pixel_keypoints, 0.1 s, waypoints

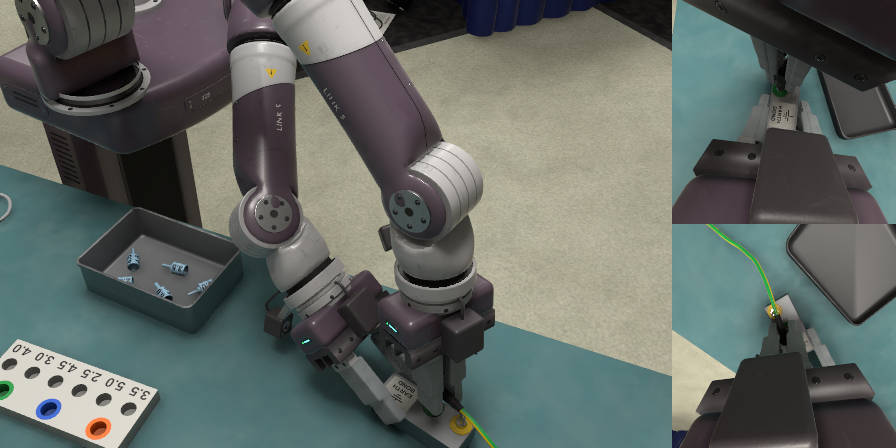R 100 162 687, 10 84 53, -85 36 -40, 13. L 68 172 720, 62 78 3, -63 52 -58, 39. Camera 638, 0 -74 -67

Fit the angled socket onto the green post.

R597622517608757511592771519 L493618503561764520572744488
